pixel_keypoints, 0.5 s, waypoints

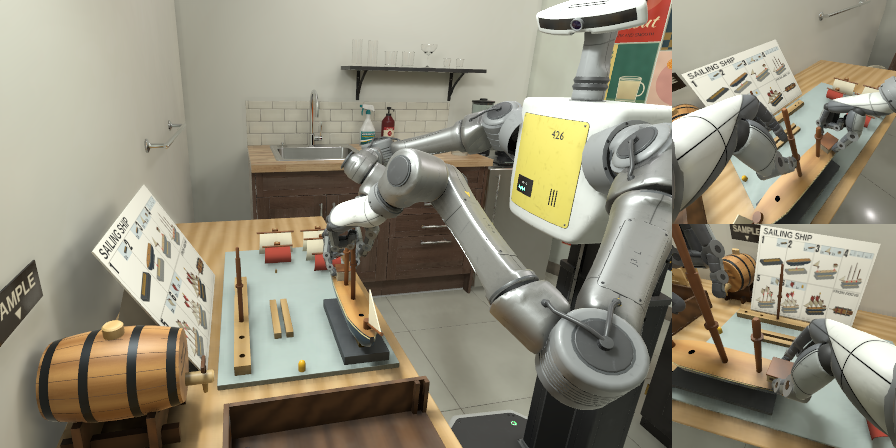R 16 105 992, 5 99 -12, -99 4 -13, 14, tips 15 31 134, 17 72 135, 7 49 68, -11 47 60. L 31 48 851, 4 73 68, 98 12 -18, 17, tips 15 -27 134, 17 -74 136, 7 -47 77, -11 -43 69. Base. Camera 536, 2 -94 -34

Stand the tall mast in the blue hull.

R503491501510566500502567502t511532488i505468487m500499501r500500500 L503455466512529469497526468t500499500i500500500m499500503r500500502 B500500500
